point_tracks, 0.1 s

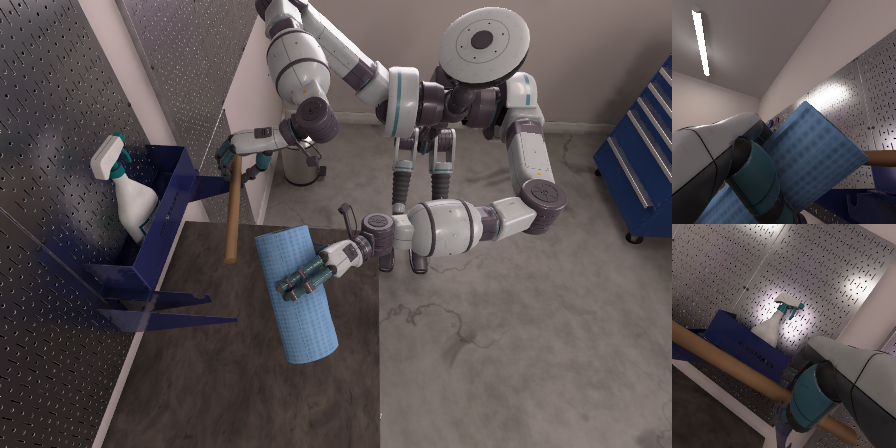R -250 -124 945, -50 55 66, -86 -23 -46, 19, tips 21 39 153, 29 78 154, 6 78 154. L -98 127 817, -86 51 2, -2 -6 100, 97, tips 21 7 152, 29 -114 158, 6 -106 155. Camera 1033, 1 -59 -81
0: (252.8, 140.2, 0.866)
1: (243.2, 175.9, 0.954)
2: (227.9, 171.4, 0.936)
3: (0.021, 0.039, 0.153)
4: (0.029, 0.078, 0.154)
5: (0.006, 0.078, 0.154)
10: (337.4, 253.7, 0.816)
11: (292.4, 276.3, 0.876)
12: (286.7, 287.8, 0.759)
13: (0.021, 0.007, 0.152)
14: (0.029, -0.114, 0.158)
15: (0.006, -0.106, 0.155)

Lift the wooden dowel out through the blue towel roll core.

0: (258.8, 129.7, 0.865)
1: (245.8, 166.1, 0.949)
2: (236.3, 163.5, 0.937)
3: (0.025, 0.069, 0.141)
4: (0.029, 0.057, 0.147)
5: (0.006, 0.068, 0.150)
10: (336.9, 250.4, 0.795)
11: (292.8, 279.3, 0.845)
12: (284.0, 281.9, 0.744)
13: (0.022, -0.016, 0.155)
14: (0.028, -0.106, 0.159)
15: (0.007, -0.102, 0.154)
